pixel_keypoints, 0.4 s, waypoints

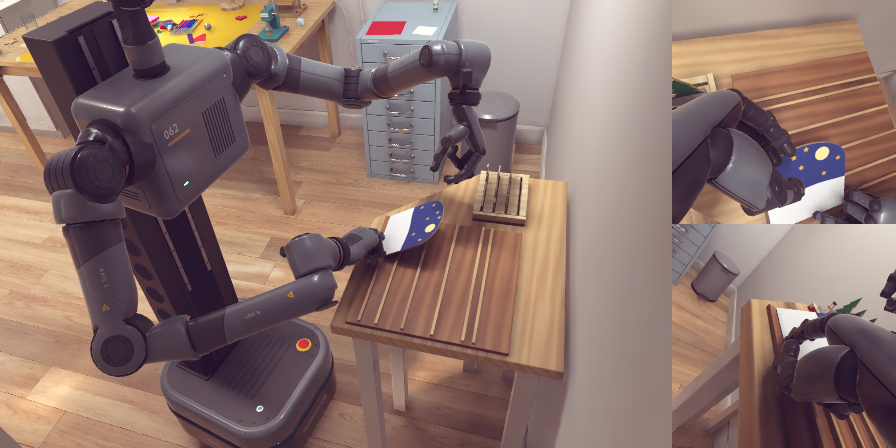R 72 83 1119, 40 57 72, 55 -77 31, 0, tips 35 77 94, 30 113 120, 6 40 65, -13 37 59. L 217 -106 1058, -63 76 17, -78 -61 -15, 21, tips 17 -28 124, 25 -66 125, 6 -65 124, -13 -40 67. Base. Camera 805, -11 -75 -65

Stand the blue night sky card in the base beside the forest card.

R512509501530563500535553501t502501501i499492503m500500500r500500500 L648358504600418503617439504t500501499i500500500r500500500 B500500500
